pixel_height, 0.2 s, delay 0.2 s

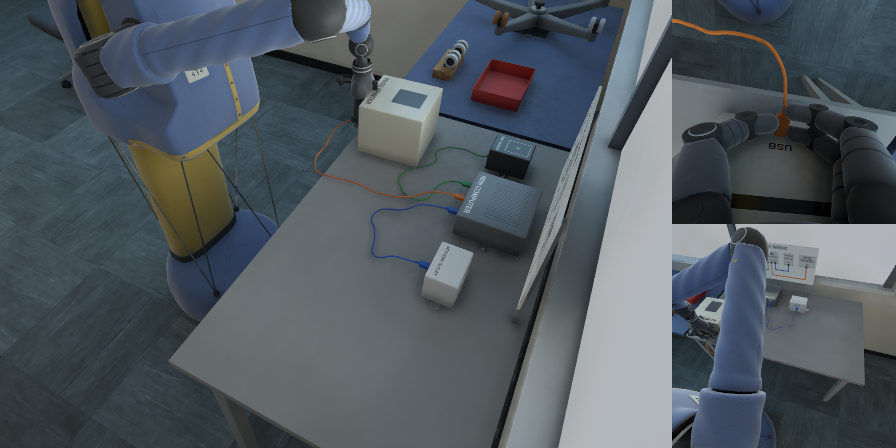R 80 934 1326, 5 100 -4, 38 2 93, 7, tips 0 -18 159, 15 10 160, -15 14 161. Base. Camera 976, -1 73 68, 100 1 0

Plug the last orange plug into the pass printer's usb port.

R362121042501501501493t500514492i500491495m500487493 B500500500
